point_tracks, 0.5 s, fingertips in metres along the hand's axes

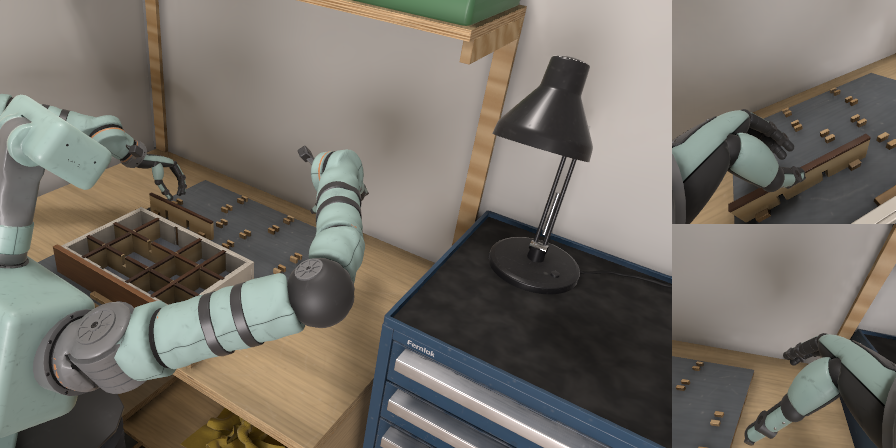R -2 -42 1243, -42 46 79, 77 -28 57, 81, tips 13 -11 103, 18 88 105, 3 90 106. L -378 -73 1462, 34 91 24, -55 40 -74, 22, tips 13 -22 105, 18 -57 105, 3 -57 105. Base. Camera 839, 8 -85 -52
0: (361.1, 170.4, 1.148)
1: (314.3, 208.7, 1.214)
2: (353.2, 195.5, 1.271)
3 thumb: (0.013, -0.011, 0.103)
4 index: (0.018, 0.088, 0.105)
5 middle: (0.003, 0.090, 0.106)
10: (153.3, 144.0, 1.433)
11: (167.6, 195.3, 1.446)
12: (180.8, 188.8, 1.477)
13 thumb: (0.013, -0.022, 0.105)
14 index: (0.018, -0.057, 0.105)
15 middle: (0.003, -0.057, 0.105)
base: (0.000, 0.000, 0.000)

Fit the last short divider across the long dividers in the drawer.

0: (360.4, 170.1, 1.148)
1: (313.7, 208.3, 1.214)
2: (352.6, 195.2, 1.272)
3 thumb: (0.012, -0.011, 0.104)
4 index: (0.017, 0.090, 0.104)
5 middle: (0.003, 0.090, 0.105)
10: (153.5, 145.9, 1.436)
11: (167.7, 197.0, 1.449)
12: (181.0, 190.5, 1.480)
